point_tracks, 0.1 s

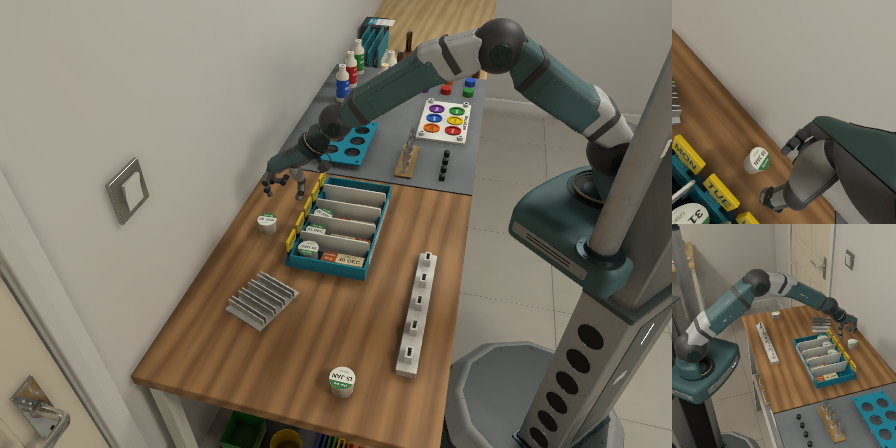R -126 -73 1240, -6 74 67, -99 -14 7, 36, tips 15 12 124, 16 82 126, 6 43 74. Base. Camera 866, -1 -76 -65
0: (282.2, 151.3, 1.160)
1: (294.1, 194.4, 1.238)
2: (271.5, 191.3, 1.242)
3: (0.015, 0.012, 0.124)
4: (0.016, 0.082, 0.126)
5: (0.006, 0.043, 0.074)
base: (0.000, 0.000, 0.000)

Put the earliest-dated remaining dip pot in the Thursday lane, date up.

0: (261.9, 158.6, 1.169)
1: (277.9, 200.4, 1.246)
2: (255.5, 198.6, 1.252)
4: (0.015, 0.081, 0.126)
5: (0.006, 0.043, 0.075)
